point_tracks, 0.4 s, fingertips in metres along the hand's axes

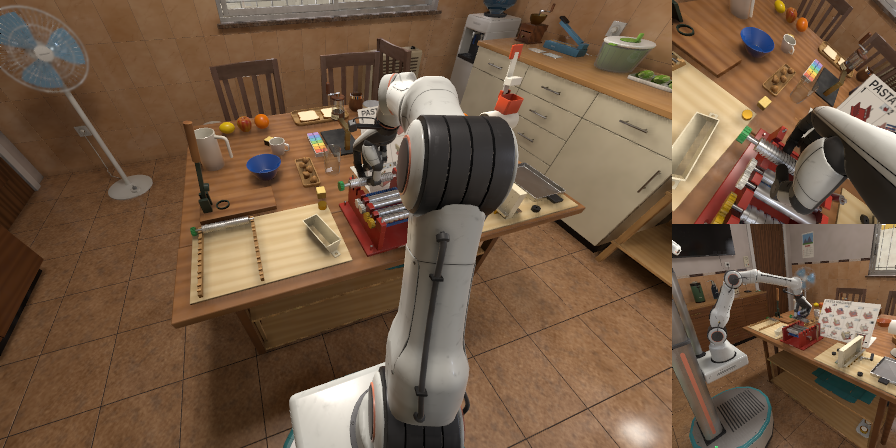R 100 -126 860, 9 87 49, -34 -43 83, 8, tips 24 46 154, 26 87 156, 9 64 89, -14 60 80, -31 59 72. Base. Head -18 46. Camera 675, 0 -70 -72
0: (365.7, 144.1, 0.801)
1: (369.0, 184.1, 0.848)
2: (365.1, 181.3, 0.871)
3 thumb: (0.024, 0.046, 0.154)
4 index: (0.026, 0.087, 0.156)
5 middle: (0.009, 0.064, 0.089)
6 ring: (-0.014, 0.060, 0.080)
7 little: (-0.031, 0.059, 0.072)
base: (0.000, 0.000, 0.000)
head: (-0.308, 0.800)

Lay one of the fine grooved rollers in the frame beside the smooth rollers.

0: (378.7, 140.6, 0.822)
1: (381.4, 179.7, 0.869)
2: (378.5, 178.0, 0.886)
3 thumb: (0.026, 0.057, 0.150)
4 index: (0.027, 0.076, 0.151)
6 ring: (-0.015, 0.060, 0.080)
head: (-0.306, 0.801)
